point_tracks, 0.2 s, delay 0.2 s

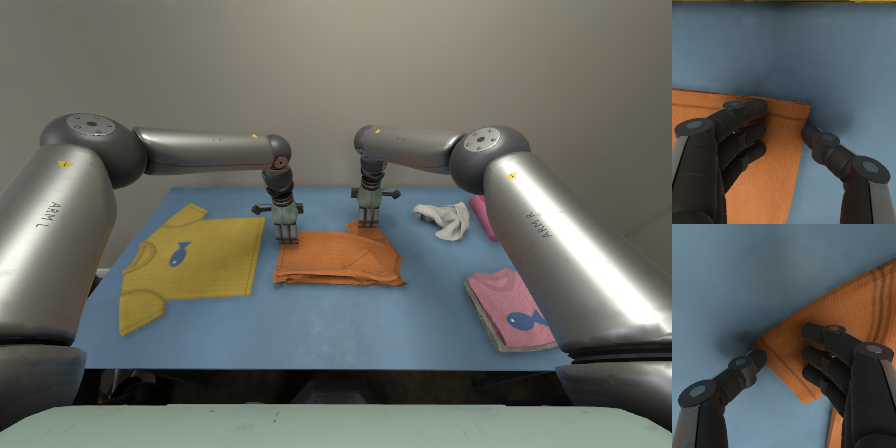R 105 -19 791, 0 68 73, 0 73 -68, 31, tips 0 -25 145, 23 24 146, 0 24 146, -23 24 147. L -151 32 748, 0 68 73, 0 -73 68, 32, tips 0 25 145, 23 -23 146, 0 -24 146, -23 -24 146. Base. Head 0 49. Camera 603, 0 -66 -75
0: (368.6, 190.9, 0.703)
1: (364.2, 212.5, 0.809)
2: (365.5, 222.9, 0.774)
3: (0.000, -0.025, 0.145)
4: (0.023, 0.024, 0.146)
5: (0.000, 0.024, 0.146)
6: (-0.023, 0.024, 0.147)
10: (283.8, 206.4, 0.660)
11: (290.8, 226.9, 0.766)
12: (288.7, 238.8, 0.731)
13: (0.000, 0.025, 0.145)
14: (0.023, -0.023, 0.146)
15: (0.000, -0.024, 0.146)
16: (-0.023, -0.024, 0.146)
base: (0.000, 0.000, 0.000)
head: (0.002, 0.849)

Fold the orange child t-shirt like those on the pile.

0: (368.6, 191.8, 0.707)
1: (364.2, 213.5, 0.811)
2: (365.4, 223.5, 0.778)
3: (0.000, -0.023, 0.145)
4: (0.023, 0.021, 0.146)
5: (0.000, 0.022, 0.146)
6: (-0.023, 0.020, 0.147)
10: (284.1, 207.2, 0.663)
11: (290.8, 228.0, 0.767)
12: (288.9, 239.0, 0.735)
13: (0.000, 0.022, 0.145)
14: (0.023, -0.021, 0.147)
15: (0.000, -0.021, 0.147)
16: (-0.023, -0.021, 0.146)
head: (0.005, 0.850)
